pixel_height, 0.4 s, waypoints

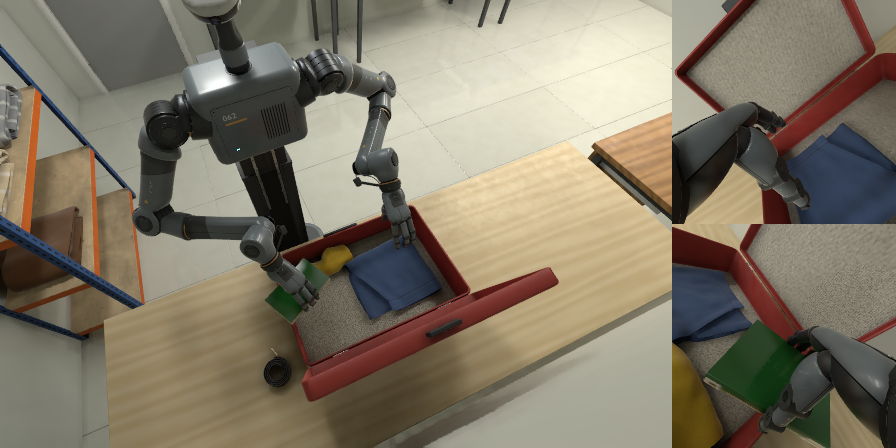R -155 974 381, 0 100 1, 77 1 -63, 96, tips 17 -13 121, 30 112 120, 6 111 121, -18 111 119. L 143 909 538, 6 99 -16, -34 17 93, 96, tips 17 13 122, 29 -105 124, 6 -107 124, -18 -107 121. Base. Camera 1172, -3 85 53, 100 4 0

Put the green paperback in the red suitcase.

R317287181499540500496t500522503i498475506m500492502r500490503 L392230263t500500500i500498500m500500500r500501500 B500500500
